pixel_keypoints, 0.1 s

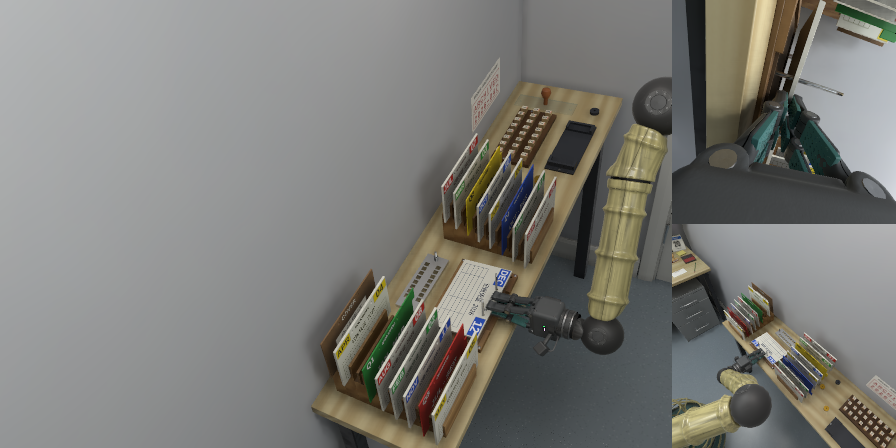R 368 183 1572, -83 -21 52, -23 -71 -66, 4. Base. Camera 1317, -17 -70 -70

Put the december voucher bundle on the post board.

R711640500660626503659609497 B500500500
